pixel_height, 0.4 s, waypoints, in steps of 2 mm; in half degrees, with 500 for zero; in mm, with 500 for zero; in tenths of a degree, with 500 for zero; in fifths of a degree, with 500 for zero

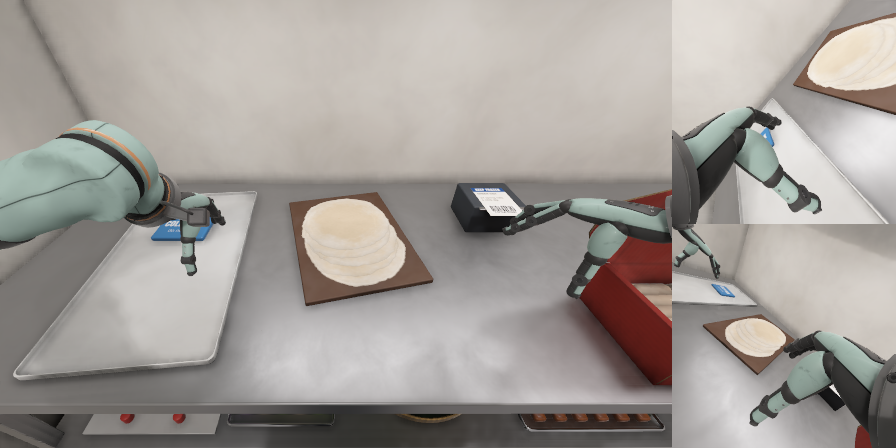R 262 250 251, -37 93 5, -38 -20 90, 81, tips 13 -10 103, 18 89 104, 3 90 106. L -205 295 326, 0 100 0, 0 0 -100, 81, tips 13 19 98, 17 -96 101, 3 -99 100. Base. Head 0 24. Camera 1282, 0 62 79, 100 0 0

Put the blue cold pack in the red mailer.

R541256516500500500499t500500500i500501499m500500500 L180216476501500500500t500500500i500497497m500500500 B500500500
